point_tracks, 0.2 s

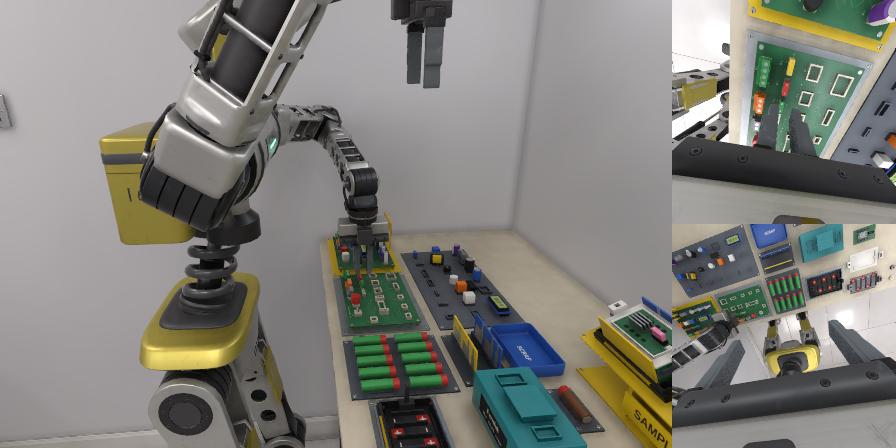R 124 -212 626, 3 93 35, 3 35 -93, 110. L 64 103 1020, 3 94 35, 100 -5 6, 15. Base. Camera 523, -3 -94 -35
0: (424.8, -17.9, 0.583)
1: (412.2, 74.7, 0.687)
2: (431.5, 78.1, 0.565)
10: (361.7, 219.1, 0.978)
11: (369.6, 266.5, 1.021)
12: (354.7, 267.4, 1.019)
base: (0.000, 0.000, 0.000)

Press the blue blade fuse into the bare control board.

0: (425.0, -17.6, 0.583)
1: (412.4, 74.8, 0.687)
2: (431.7, 78.3, 0.565)
10: (371.7, 210.7, 1.000)
11: (378.8, 257.4, 1.044)
12: (364.2, 258.2, 1.042)
